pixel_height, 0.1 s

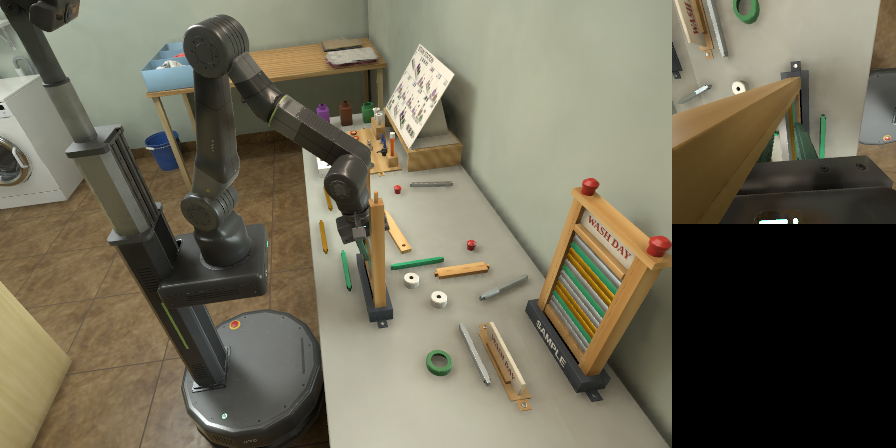R 32 649 701, 23 97 3, -97 23 -11, 28. Base. Camera 814, -6 62 78, 100 9 0

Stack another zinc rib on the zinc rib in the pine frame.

R372251165500500500500 B500500500
